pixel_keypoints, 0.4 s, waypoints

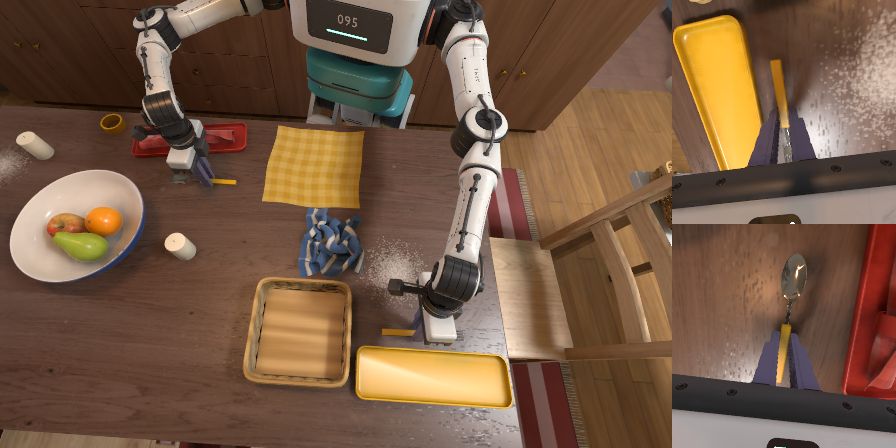R -357 -125 870, -2 43 90, 6 -90 43, 14. L 184 244 703, -3 61 80, 4 -79 61, 15. Base. Camera 754, 2 -43 -90

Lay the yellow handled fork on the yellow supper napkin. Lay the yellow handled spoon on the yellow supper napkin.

R355389494371437497373425493 L594628498579649495581668501 B500500500
